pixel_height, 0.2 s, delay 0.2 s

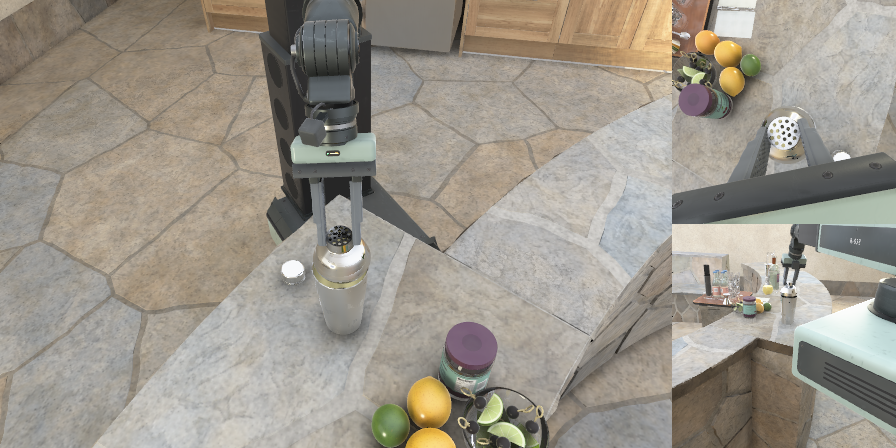R -21 543 505, 1 93 -37, -100 3 4, 38. Camera 762, -3 72 70, 100 5 0

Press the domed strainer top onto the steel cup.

R338232223496500502490
